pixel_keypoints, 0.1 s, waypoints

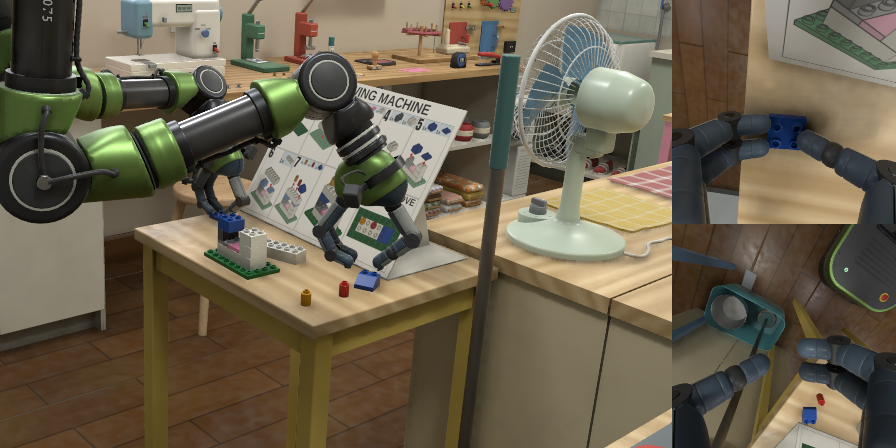R 35 54 1160, -7 95 32, -97 -14 21, 22, tips 0 -20 130, 12 19 130, -12 19 130. L -217 -15 1705, -8 94 34, 72 29 -63, 21, tips 0 19 128, 12 -19 131, -12 -19 131. Base. Camera 1323, 6 -95 -32

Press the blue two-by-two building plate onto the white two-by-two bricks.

R534427500542566500511558500t500500500i500499499m500500500 L397388471400485474390480469t500491496i500508496m500508496 B501500500
